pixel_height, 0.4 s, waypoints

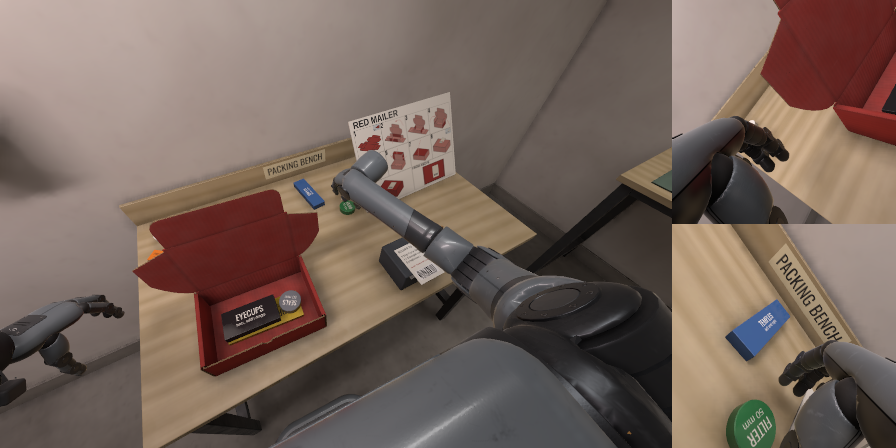R 40 595 617, 17 98 13, -63 1 78, 80, tips 17 -2 124, 28 95 125, 6 95 125, -17 95 121. L -448 501 142, -1 100 0, -3 0 -100, 82, tips 16 2 123, 28 -95 125, 6 -96 125, -17 -96 121. Base. Head -24 50. Camera 653, 0 77 64, 100 0 0

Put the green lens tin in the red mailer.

R346204020501499500499t500500500i500500500m500500500r500500500 L095338152t501500500i500500500m500500500r500500500 B500500500 E501500
